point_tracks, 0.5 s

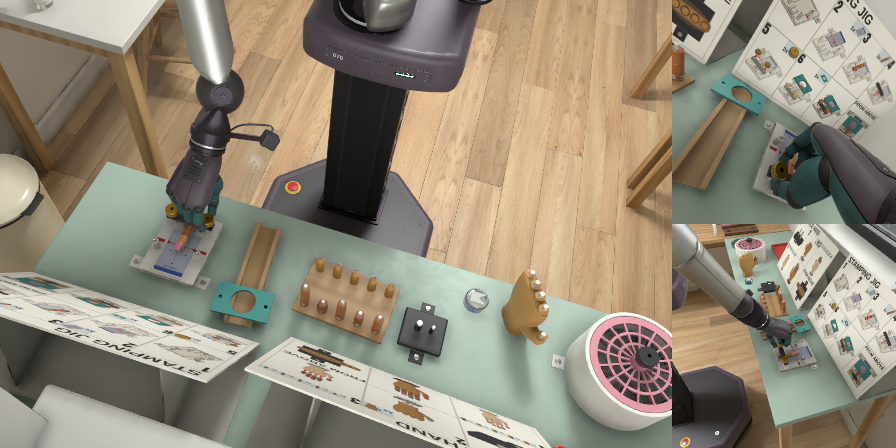R -230 -10 1039, -8 53 84, -39 76 -52, 10, tips 14 29 124, 15 64 125, 6 45 70, -10 42 62, -22 41 56. Base. Camera 942, 7 -53 -84
0: (197.9, 177.2, 0.938)
1: (210.3, 211.1, 1.047)
2: (201.8, 223.9, 1.031)
3: (0.014, 0.029, 0.124)
4: (0.015, 0.064, 0.125)
5: (0.006, 0.045, 0.070)
6: (-0.010, 0.042, 0.062)
7: (-0.022, 0.041, 0.056)
base: (0.000, 0.000, 0.000)

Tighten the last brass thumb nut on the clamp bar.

0: (198.1, 177.1, 0.938)
1: (210.8, 210.7, 1.047)
2: (201.8, 224.2, 1.031)
3: (0.000, 0.030, 0.124)
4: (0.028, 0.064, 0.126)
